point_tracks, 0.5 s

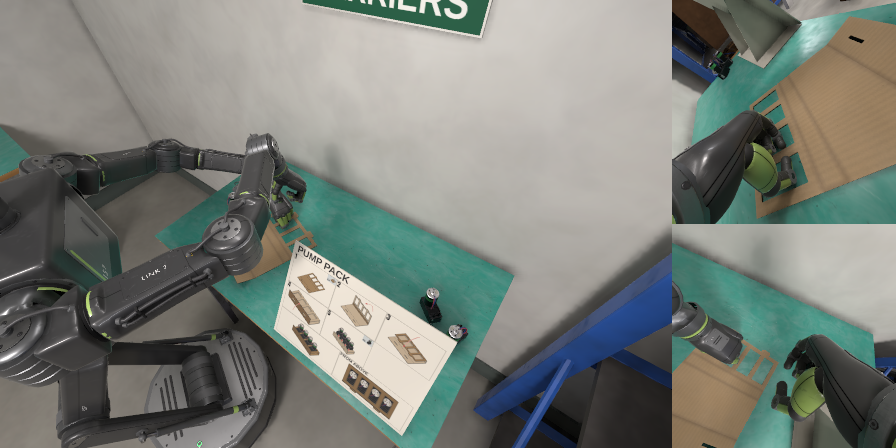R -151 -65 951, -25 75 61, 82 -18 55, 10, tips 17 29 106, 18 65 108, 6 43 75, -10 40 67, -21 39 60. L -207 3 1169, 5 66 75, -57 -60 56, 5, tips 18 -30 106, 19 -57 108, 6 -44 74, -10 -40 66, -21 -39 59. Base. Camera 1675, -5 -65 -76
0: (292.0, 167.9, 0.878)
1: (280.9, 202.4, 0.943)
2: (289.9, 201.1, 0.959)
3: (0.017, 0.029, 0.106)
4: (0.018, 0.065, 0.108)
5: (0.006, 0.043, 0.075)
6: (-0.010, 0.040, 0.067)
7: (-0.021, 0.039, 0.060)
10: (273.1, 201.2, 1.079)
11: (278.0, 221.9, 1.176)
12: (281.2, 226.0, 1.162)
13: (0.018, -0.030, 0.106)
14: (0.019, -0.057, 0.108)
15: (0.006, -0.044, 0.074)
16: (-0.010, -0.040, 0.066)
17: (-0.021, -0.039, 0.059)
base: (0.000, 0.000, 0.000)

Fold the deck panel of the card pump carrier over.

0: (292.0, 167.7, 0.878)
1: (280.9, 202.3, 0.943)
2: (289.9, 200.9, 0.960)
4: (0.017, 0.065, 0.108)
5: (0.006, 0.044, 0.075)
10: (272.7, 201.8, 1.084)
11: (277.8, 222.7, 1.180)
12: (280.3, 225.9, 1.169)
13: (0.018, -0.034, 0.104)
14: (0.020, -0.051, 0.105)
15: (0.006, -0.044, 0.071)
16: (-0.010, -0.040, 0.063)
17: (-0.021, -0.040, 0.057)
